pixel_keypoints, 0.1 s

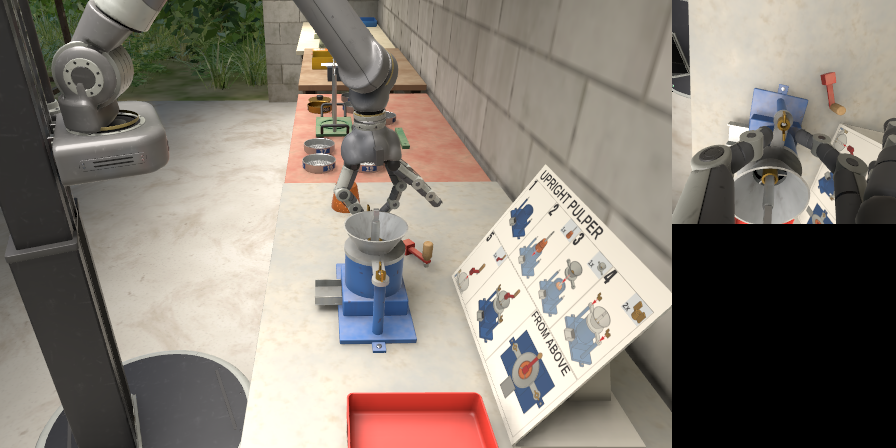R 73 -31 1005, 6 87 50, 98 -15 15, 29, tips 0 -27 176, 30 124 157, 0 26 178, -30 125 157. Camera 623, 0 -88 -48

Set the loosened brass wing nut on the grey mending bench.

R533393500525478501544473499t500505500i500500500m500497501r500500500
